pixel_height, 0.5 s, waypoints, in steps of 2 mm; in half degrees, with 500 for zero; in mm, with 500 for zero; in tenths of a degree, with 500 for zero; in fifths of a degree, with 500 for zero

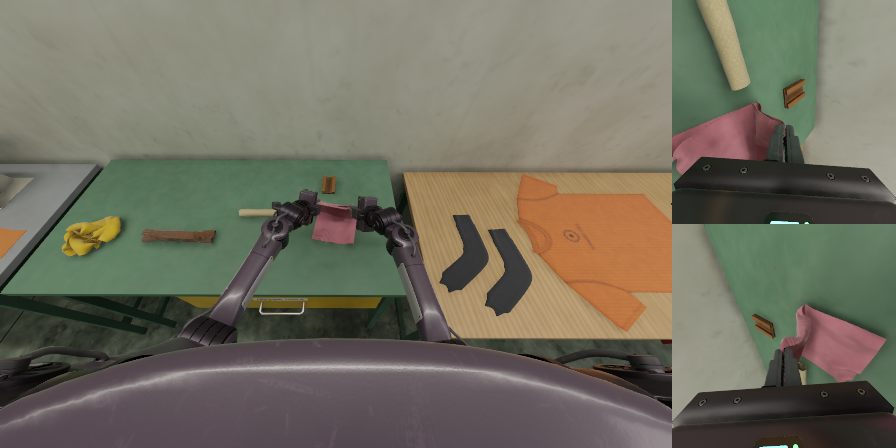R 65 650 500, -37 63 68, -6 72 -69, 2. L -73 652 536, 27 60 75, 21 -80 57, 3. Base. Head 0 56. Camera 1643, 0 83 56, 100 0 0

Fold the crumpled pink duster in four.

R351223476489500494501 L315214476489500504498 B500500500
